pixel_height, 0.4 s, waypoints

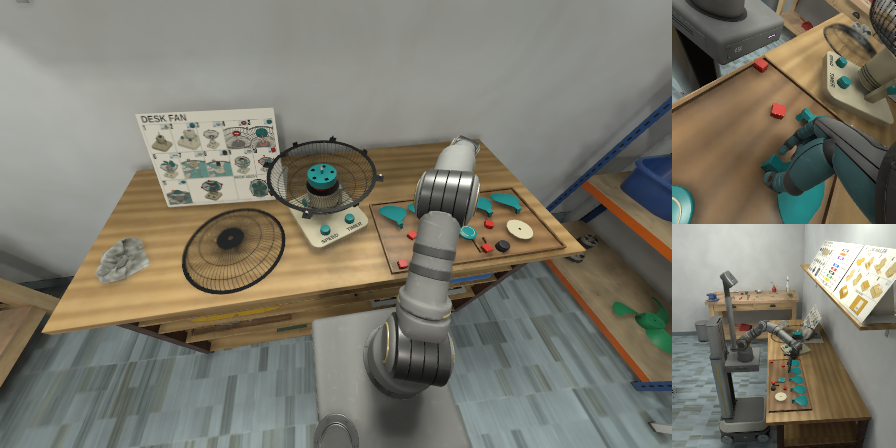R 310 562 461, 37 92 -13, -92 35 -17, 17, tips 13 18 104, 13 60 105, 5 37 63. Base. Head -9 53. Camera 607, 0 79 61, 100 0 0

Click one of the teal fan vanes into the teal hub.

R430217037500500500500t500501500i500499500m500500500 B500501500 E498498
